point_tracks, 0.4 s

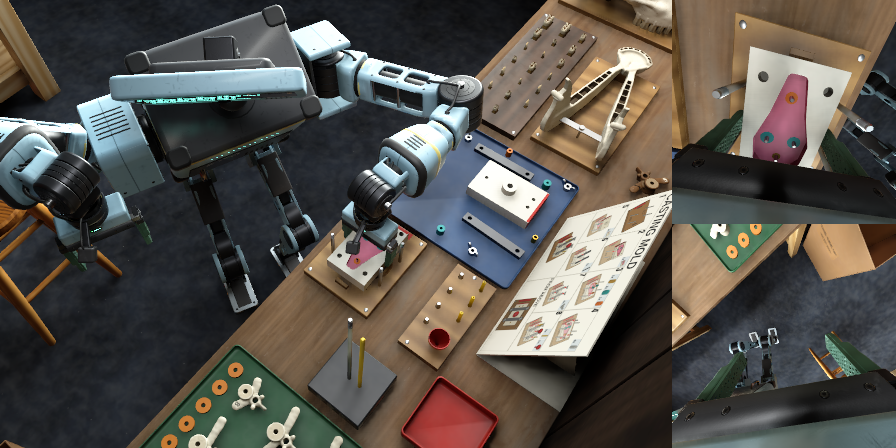R -398 47 1058, 1 52 85, -89 39 -23, 110. L 71 50 1299, 2 52 86, -78 -53 33, 102. Base. Camera 1201, -1 -52 -85
0: (88.2, 213.3, 0.955)
1: (147.9, 234.6, 1.072)
2: (77.2, 263.8, 1.043)
10: (369.1, 217.1, 1.196)
11: (345.6, 230.9, 1.319)
12: (389.7, 260.9, 1.278)
base: (0.000, 0.000, 0.000)

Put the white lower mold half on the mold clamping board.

0: (88.1, 213.1, 0.955)
1: (147.8, 234.4, 1.072)
2: (77.1, 263.7, 1.043)
10: (367.6, 218.0, 1.198)
11: (346.2, 232.8, 1.320)
12: (386.3, 260.6, 1.282)
